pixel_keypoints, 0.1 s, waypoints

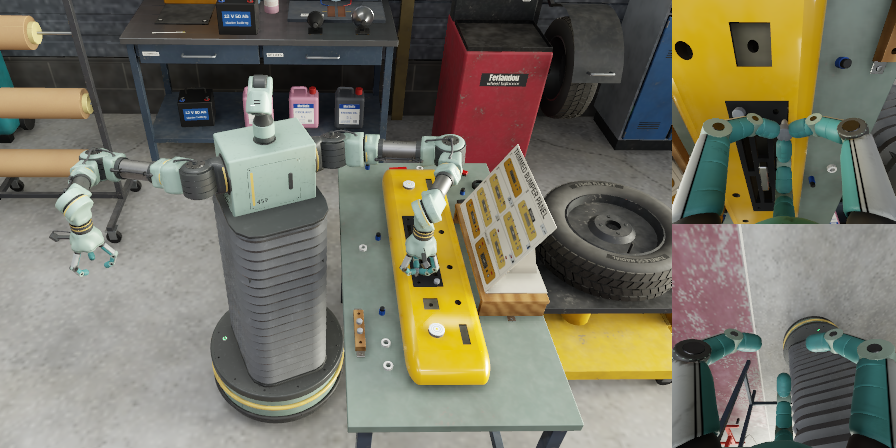R -721 126 1763, -2 76 65, 49 -56 67, 54, tips 0 -35 136, 30 17 136, -30 17 136. L 246 144 1786, -3 76 65, -85 32 -41, 12, tips 0 14 132, 12 -7 132, -12 -7 132. Base. Camera 1382, 2 -76 -65

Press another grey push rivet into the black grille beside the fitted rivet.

R250516500252571502269551498t500499500i500500500m500500500 L588525504580570505585567503t500485489i481511483m519511483 B500500500
